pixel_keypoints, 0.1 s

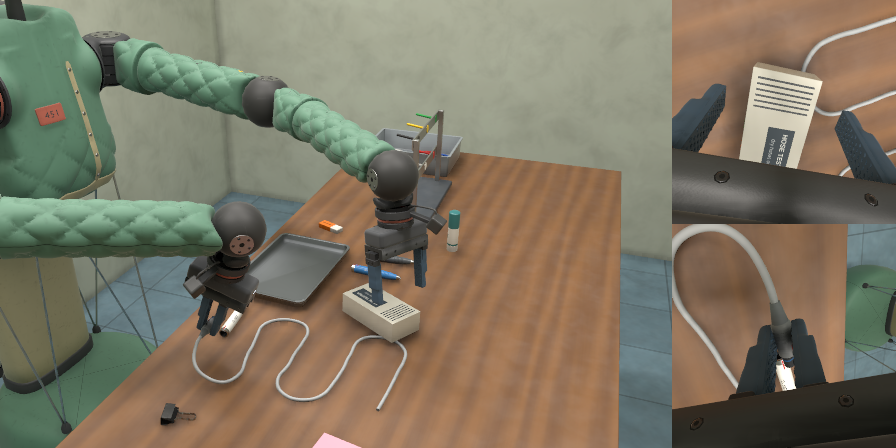R -221 175 1139, -32 80 50, -91 -41 8, 14. L 114 116 1182, 8 96 28, -78 23 -57, 95. Camera 1530, -1 -89 -45

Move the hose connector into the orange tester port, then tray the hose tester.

R389569500379651501368643500 L557503500538611500583583500
